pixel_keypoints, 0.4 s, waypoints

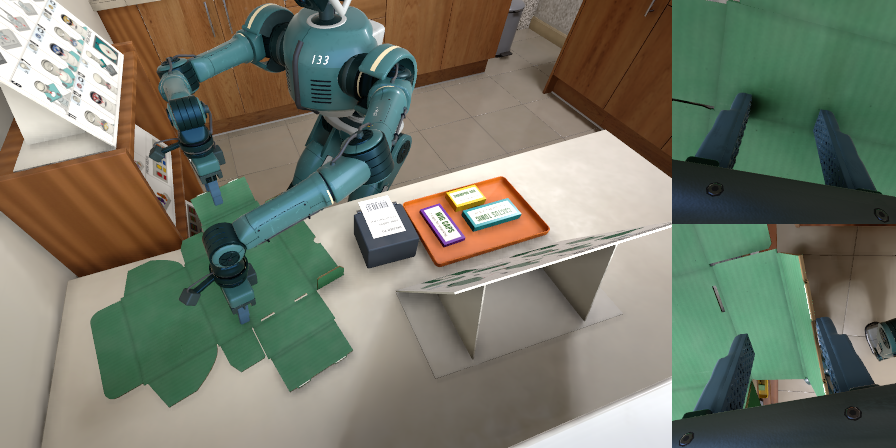R -295 -75 867, 1 70 71, -53 -60 60, 50. L -209 178 770, -8 68 73, -53 -64 55, 50. Base. Camera 717, -4 -63 -78

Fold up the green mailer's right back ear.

R352423521357501491351481493 L397580516397607516411648513
